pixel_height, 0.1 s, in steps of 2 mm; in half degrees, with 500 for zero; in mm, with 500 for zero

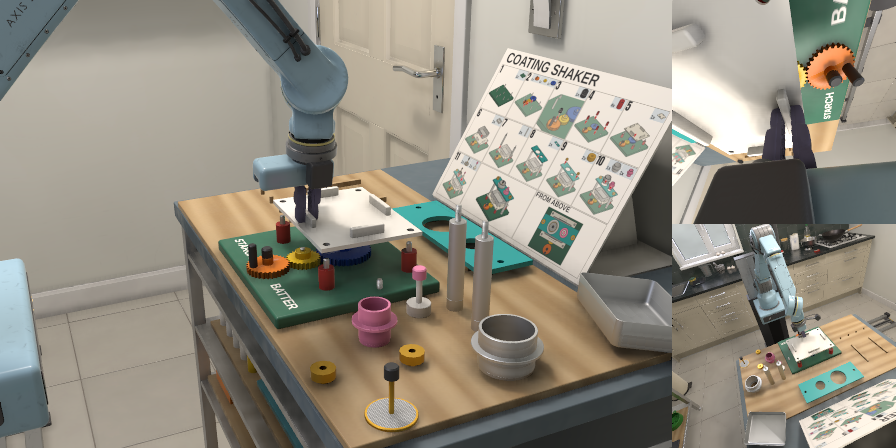R -48 398 1021, -7 99 14, -92 -1 -39, 7. Camera 1367, -1 38 93, 100 2 0

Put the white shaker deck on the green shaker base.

R308212484500500499493
